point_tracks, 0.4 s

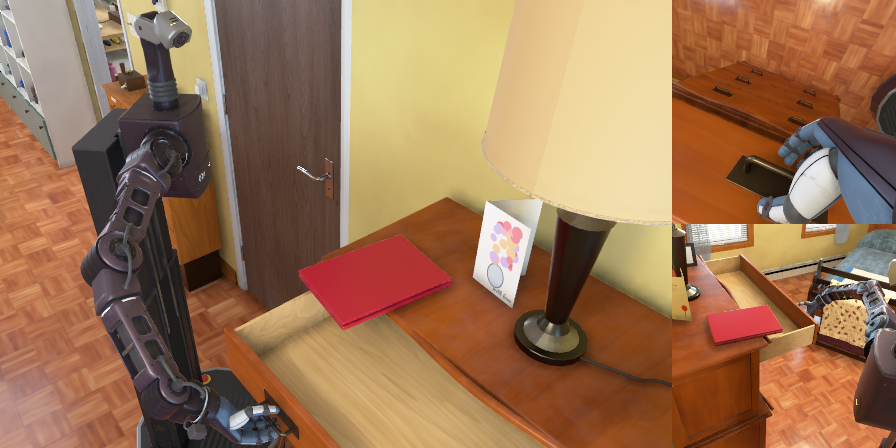R -113 356 1023, 97 -9 22, -5 83 56, 45, tips 12 11 104, 18 70 105, 6 67 106, -11 69 103, -23 71 91. Camera 1998, 0 -83 -56
0: (204.5, 431.3, 0.996)
1: (272.2, 408.2, 1.005)
2: (272.6, 431.1, 1.041)
3: (0.012, 0.011, 0.104)
4: (0.018, 0.070, 0.105)
5: (0.006, 0.067, 0.106)
6: (-0.011, 0.069, 0.103)
7: (-0.023, 0.071, 0.091)

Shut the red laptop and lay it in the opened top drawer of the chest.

0: (190.0, 430.9, 0.984)
1: (258.4, 406.1, 0.992)
2: (259.7, 430.3, 1.030)
3: (0.013, 0.009, 0.104)
4: (0.017, 0.070, 0.105)
5: (0.004, 0.070, 0.105)
6: (-0.010, 0.070, 0.102)
7: (-0.022, 0.071, 0.091)
